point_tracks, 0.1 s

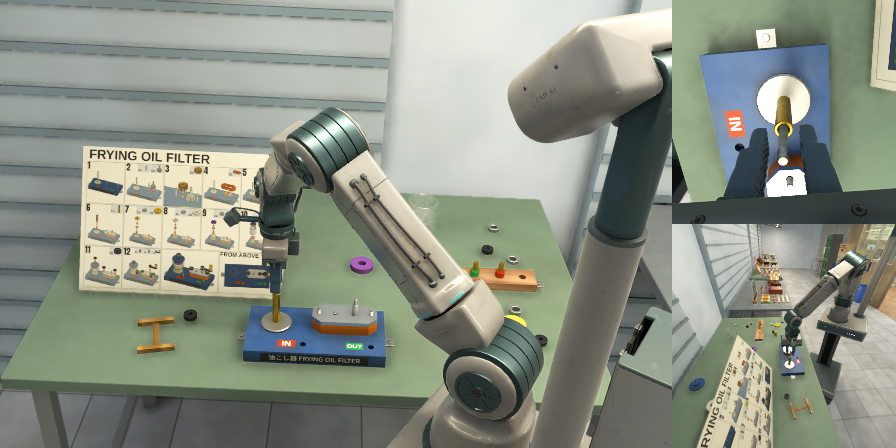R -120 117 1526, -5 84 54, 1 -54 84, 23. Base. Camera 1060, 4 -84 -54
0: (275.4, 231.1, 1.461)
1: (274.3, 287.7, 1.507)
2: (276.0, 274.7, 1.544)
base: (0.000, 0.000, 0.000)

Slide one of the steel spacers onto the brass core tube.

0: (284.3, 208.4, 1.439)
1: (282.4, 266.5, 1.484)
2: (282.8, 253.9, 1.521)
